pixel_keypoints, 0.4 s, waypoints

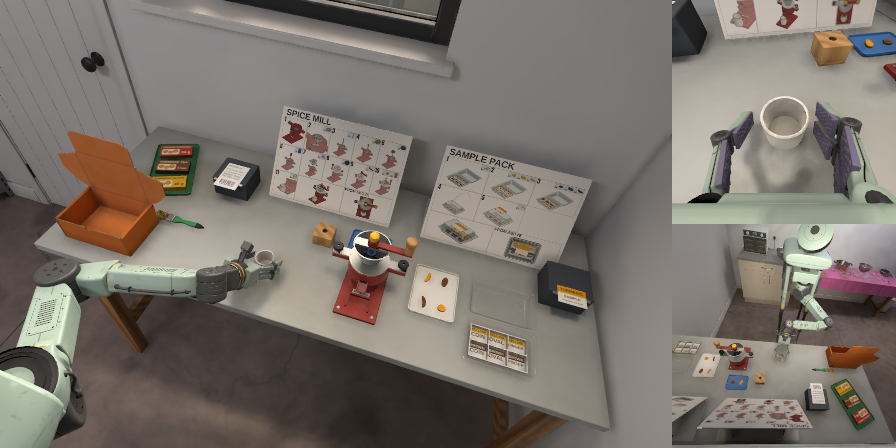R -208 105 1185, 33 -14 93, 89 39 -25, 77. Base. Camera 1004, 7 -67 -74

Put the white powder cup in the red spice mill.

R405569500418547496437560504 B500500500
